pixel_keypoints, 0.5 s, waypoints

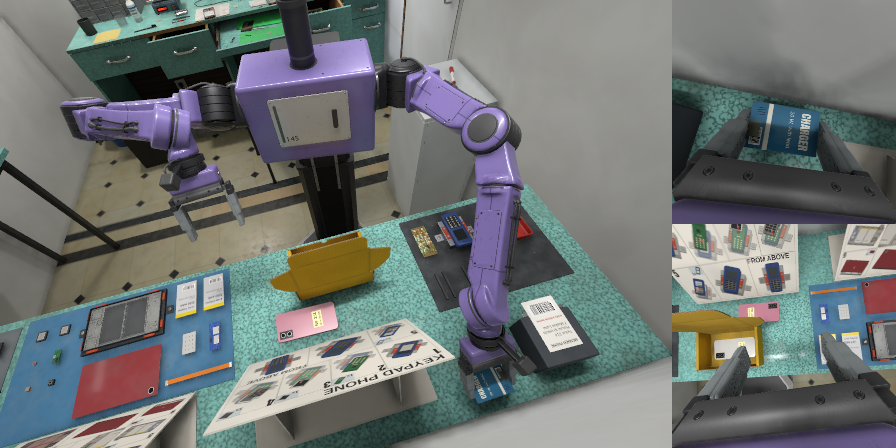R -257 5 655, 24 87 43, -94 32 -11, 94. L 331 343 659, 23 90 36, -96 27 -7, 84. Base. Camera 821, -10 -56 -82

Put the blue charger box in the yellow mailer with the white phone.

R359443504404505505376527503 L647640444629719448671698448 B500500500
